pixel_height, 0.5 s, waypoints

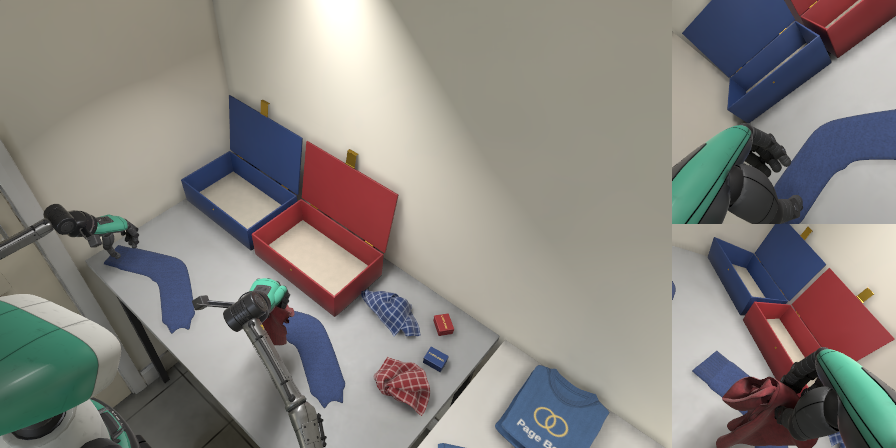R -175 1011 684, 2 99 11, 17 -11 98, 8, tips 11 40 123, 20 63 125, 5 63 125, -13 60 122, -28 59 110. L -597 1091 943, 0 100 0, -63 0 -78, 36, tips 15 -22 125, 21 -72 125, 4 -73 125, -12 -73 122, -28 -75 109. Base. Camera 1205, -1 73 69, 100 1 0

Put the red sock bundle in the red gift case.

R274306201498523499492t508530485i500483494m500491497r501494498l500500500 L124248115500500500501t500500500i500500500m500500500r500500500l500500500
